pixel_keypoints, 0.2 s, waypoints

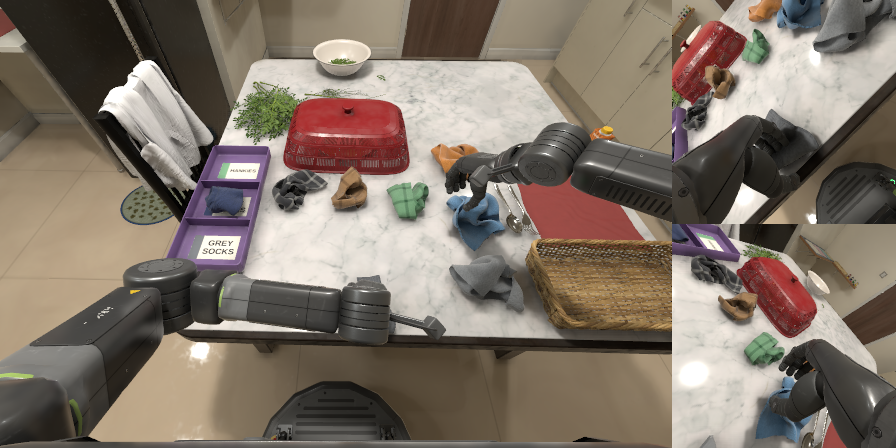R 272 -59 648, 0 60 80, -34 -75 56, 40, tips 15 20 124, 21 74 125, 4 74 125, -12 75 122, -28 77 109. L 71 202 615, -4 73 68, -23 65 -72, 44, tips 15 -17 125, 21 -76 125, 4 -76 125, -13 -77 122, -28 -79 109. Base. Head 0 52. Camera 644, 0 -60 -80

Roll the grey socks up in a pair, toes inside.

R643394499631475496613443502t500500500i500500500m500499500r500499500l500499500 L535628456526688488533637481t500499500i500501500m500499500r501500500l500500500 B500499500 E499499
